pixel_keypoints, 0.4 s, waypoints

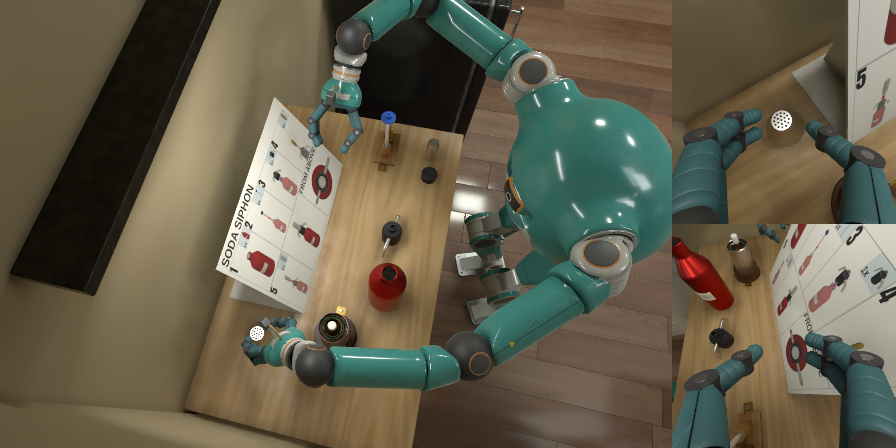R -10 -186 1136, -20 87 45, -94 -31 18, 46, tips 0 -32 146, 12 31 146, -12 31 147. L -159 241 1082, -52 -6 85, 71 -59 39, 49, tips 0 34 146, 12 -32 147, -12 -32 147. Base. Camera 2028, -5 -38 -92

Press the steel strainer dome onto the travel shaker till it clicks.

R505301499510385499481371500t500499500i500500500m500500500 L448684512437645511411680509t500500500i500500500m500500500 B500500500
